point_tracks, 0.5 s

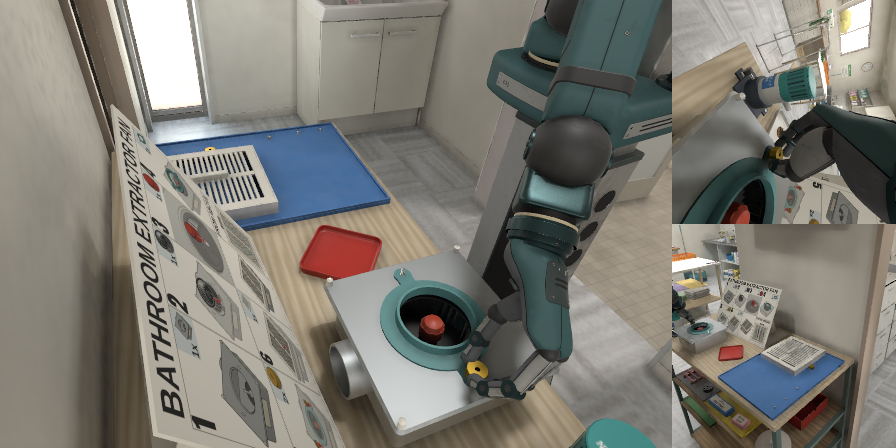R 151 151 449, -55 69 47, 18 64 -74, 15, tips 14 31 124, 21 62 125, 4 60 124. Base. Camera 496, 5 -77 -64
0: (571.6, 296.6, 0.393)
1: (472.3, 352.6, 0.462)
2: (486.8, 382.6, 0.436)
3: (0.014, 0.031, 0.124)
4: (0.021, 0.062, 0.125)
5: (0.004, 0.060, 0.124)
base: (0.000, 0.000, 0.000)

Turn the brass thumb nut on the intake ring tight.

0: (491.9, 281.1, 0.384)
1: (479.5, 361.7, 0.456)
2: (471.7, 374.6, 0.443)
3: (0.017, 0.044, 0.120)
4: (0.020, 0.054, 0.123)
5: (0.004, 0.058, 0.123)
